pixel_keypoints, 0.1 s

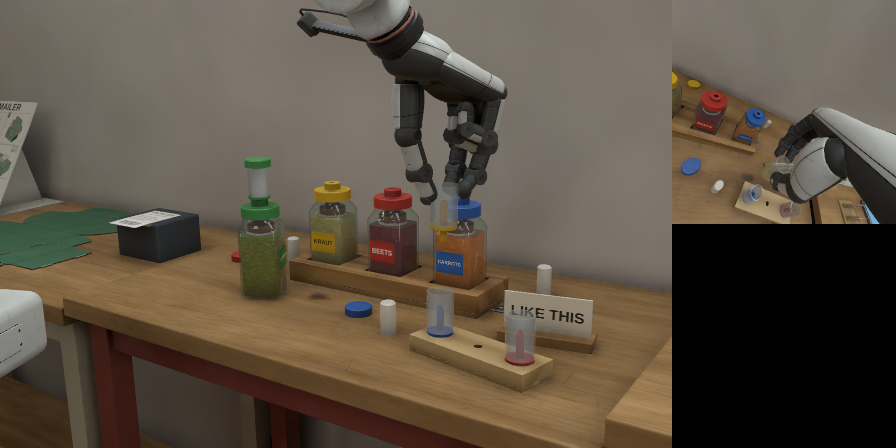R 132 -49 956, 7 96 26, 82 -20 54, 26, tips 21 43 176, 33 90 178, 9 91 178, -14 61 79, -31 60 72. Base. Camera 393, -3 -97 -24

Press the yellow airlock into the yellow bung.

R581264539575409542593404532t500511497i499496499m500493498r499500500l501500500 B500500500
